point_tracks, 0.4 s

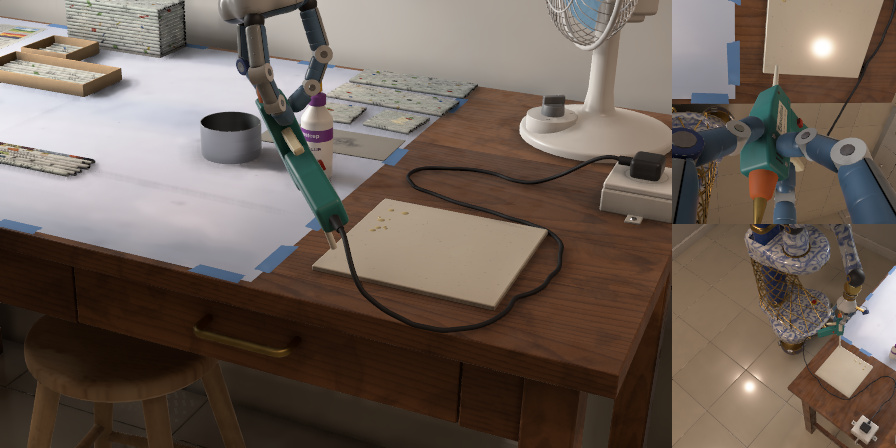R -42 -118 1090, 24 93 27, 64 5 -77, 22, tips 0 -26 146, 2 1 141, -24 15 146. Camera 1282, 2 -91 -42
0: (259.8, -18.9, 1.058)
1: (279.2, 103.1, 1.106)
2: (305.2, 101.9, 1.074)
3: (0.000, -0.026, 0.146)
4: (0.002, 0.001, 0.141)
5: (-0.024, 0.015, 0.146)

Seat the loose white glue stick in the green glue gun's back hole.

0: (290.3, -23.0, 1.080)
1: (277.3, 99.8, 1.112)
2: (296.6, 102.1, 1.095)
3: (0.000, -0.017, 0.143)
4: (0.000, -0.001, 0.140)
5: (-0.013, 0.004, 0.141)
